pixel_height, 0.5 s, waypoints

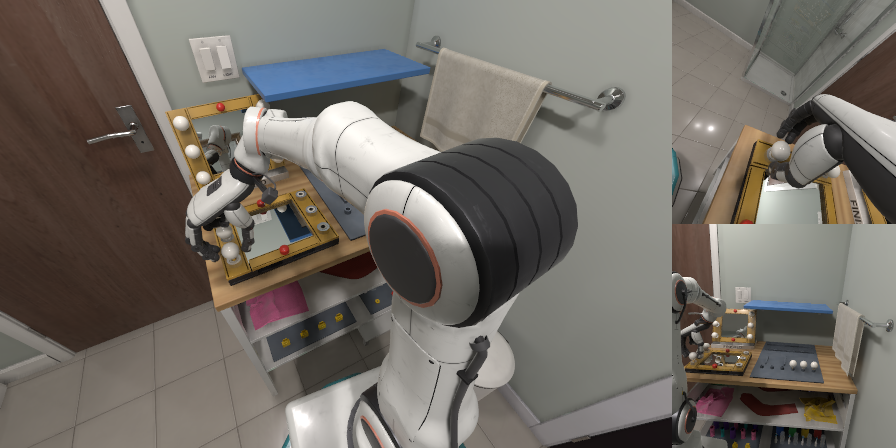R -248 492 413, 0 100 -1, -97 0 -26, 49, tips 22 32 177, 33 101 177, 9 102 178, -14 57 93, -30 55 84. Base. Head -20 45. Camera 584, 0 71 71, 100 0 0

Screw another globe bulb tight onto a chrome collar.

R229247092501445500489t500511498i500497500m500495499r500500497l500501498 B500500500 E500500
